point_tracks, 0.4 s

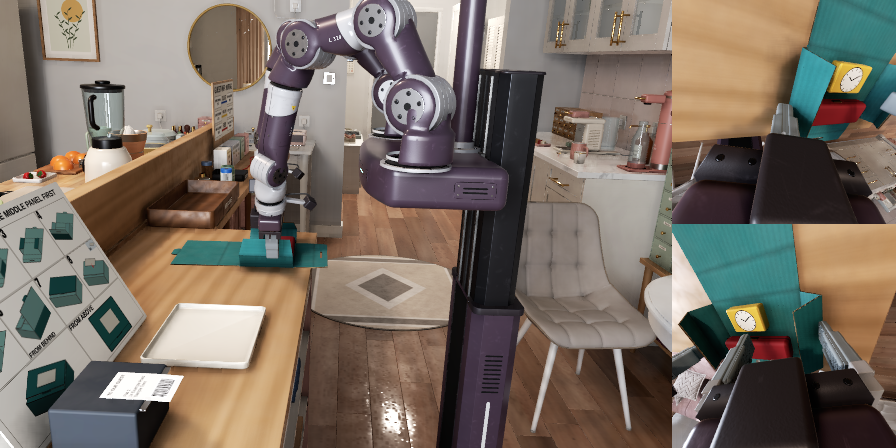R -190 -5 1522, -3 100 -1, -2 1 100, 94. L -149 67 1332, -3 82 57, -1 -58 82, 0. Base. Camera 498, 4 -96 -28
0: (265.9, 176.5, 1.524)
1: (262.2, 220.6, 1.465)
2: (266.8, 221.3, 1.579)
10: (270.0, 208.9, 1.263)
11: (272.0, 248.6, 1.340)
12: (271.3, 253.9, 1.324)
base: (0.000, 0.000, 0.000)

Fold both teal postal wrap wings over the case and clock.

0: (266.0, 176.1, 1.521)
1: (262.3, 220.0, 1.460)
2: (266.9, 221.3, 1.574)
10: (270.1, 207.9, 1.267)
11: (271.7, 247.9, 1.343)
12: (270.9, 253.0, 1.327)
